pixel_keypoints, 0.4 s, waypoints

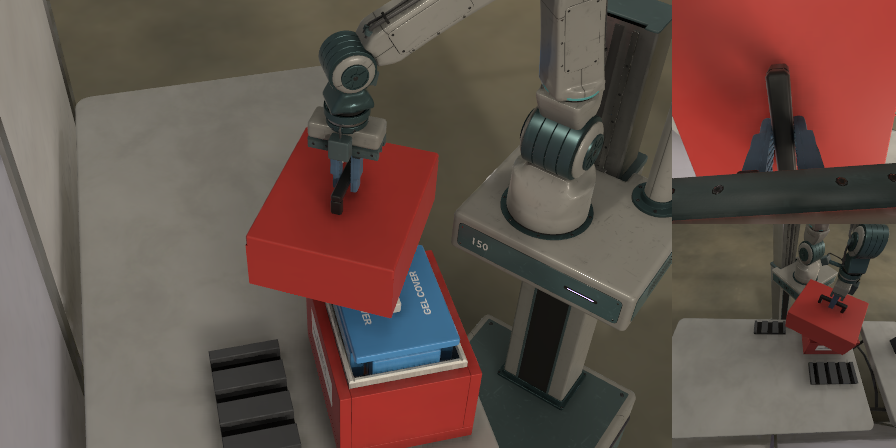R 17 -68 1450, 0 72 70, 95 21 -22, 18. Base. Camera 1391, -1 -71 -70

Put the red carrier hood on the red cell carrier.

R560403461551494459564491467 B500500500
